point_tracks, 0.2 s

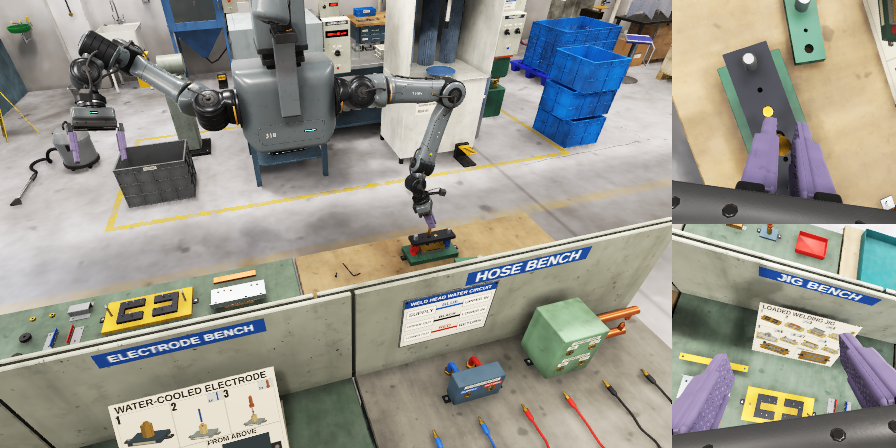R -606 -173 1002, 15 99 5, -80 15 -58, 94. L 410 -1 1660, 44 77 46, -27 60 -75, 15. Base. Camera 2072, -3 -78 -62
0: (91.5, 109.3, 0.996)
1: (124.7, 154.8, 1.035)
2: (73.7, 157.2, 0.969)
10: (421.7, 200.4, 1.605)
11: (430.7, 225.3, 1.647)
12: (431.4, 220.3, 1.673)
base: (0.000, 0.000, 0.000)

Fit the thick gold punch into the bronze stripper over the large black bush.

10: (421.5, 201.0, 1.608)
11: (430.7, 224.9, 1.655)
12: (431.1, 221.9, 1.671)
